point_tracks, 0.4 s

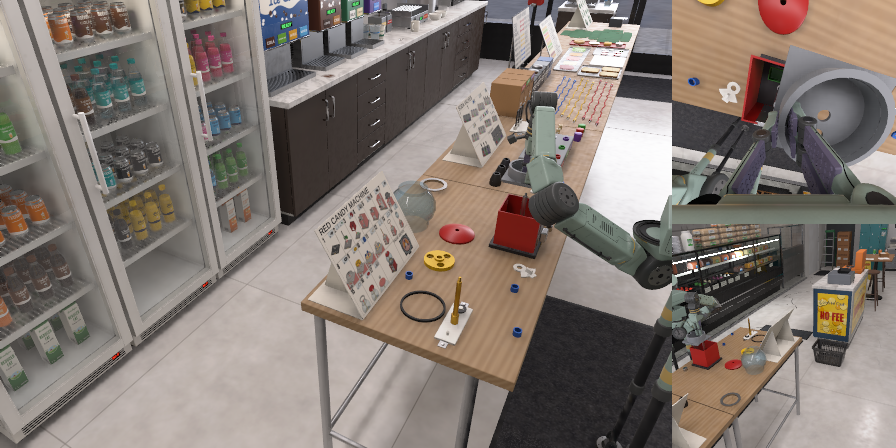R 628 -154 1617, 2 85 53, 26 -52 82, 12. Base. Camera 998, -3 -85 -53
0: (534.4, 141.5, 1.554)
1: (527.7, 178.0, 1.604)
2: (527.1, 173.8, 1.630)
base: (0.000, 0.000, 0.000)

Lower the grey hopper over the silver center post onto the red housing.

0: (534.0, 143.8, 1.557)
1: (527.5, 179.4, 1.612)
2: (527.2, 176.7, 1.629)
